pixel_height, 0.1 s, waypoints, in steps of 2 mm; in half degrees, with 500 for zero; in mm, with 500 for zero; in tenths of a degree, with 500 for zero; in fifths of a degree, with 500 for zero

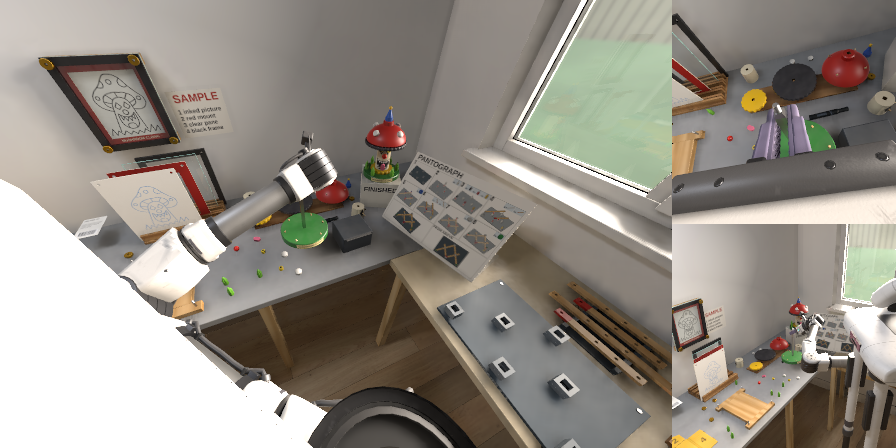R -107 344 555, -31 57 76, 93 1 37, 10. Base. Head 32 43. Camera 1416, 0 68 73, 100 0 0

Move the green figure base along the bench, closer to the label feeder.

R288195512499500501490 B499500500 E495500
